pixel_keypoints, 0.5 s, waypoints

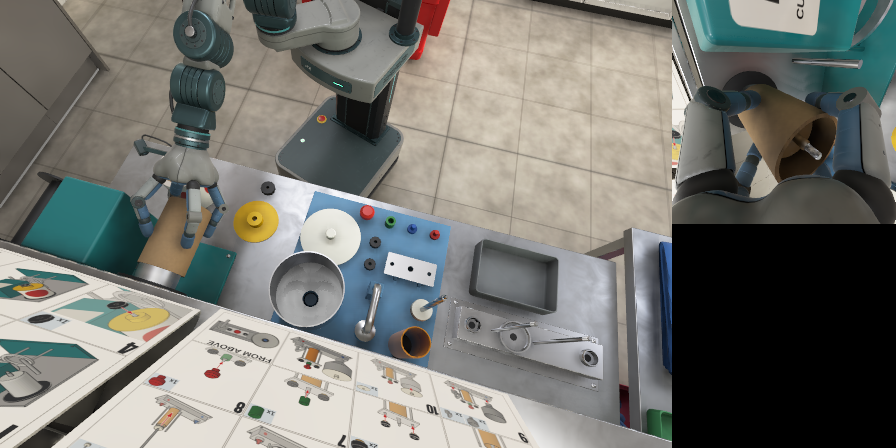R -298 10 651, -23 94 23, 78 4 63, 84, tips 0 -53 157, 50 0 157, 0 51 157, -53 0 158. Base. Camera 850, 2 -37 -93

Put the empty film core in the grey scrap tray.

R388325578358410590402418563t500535489i452499480m499452480r552499478 B500500500
